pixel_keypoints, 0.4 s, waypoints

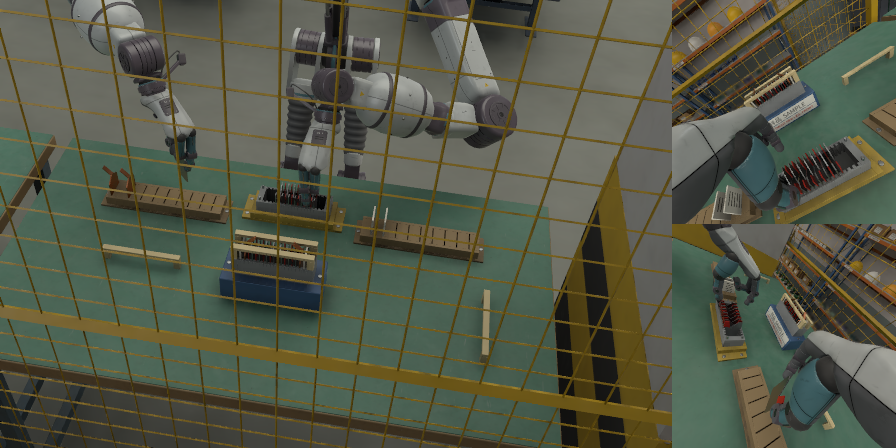R -372 -160 1893, -7 70 71, 58 61 -54, 29, tips 22 24 153, 22 91 155, 9 56 80. L -64 -89 1917, -8 69 72, 14 -70 70, 43, tips 21 -14 153, 22 -101 155, 9 -54 92. Base. Camera 1420, 6 -70 -71

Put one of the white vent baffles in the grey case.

R370343501367400495380404507t500506499i501494499m500500500 L497395495495439495492463497t500500500i500500500m500500500 B500500500
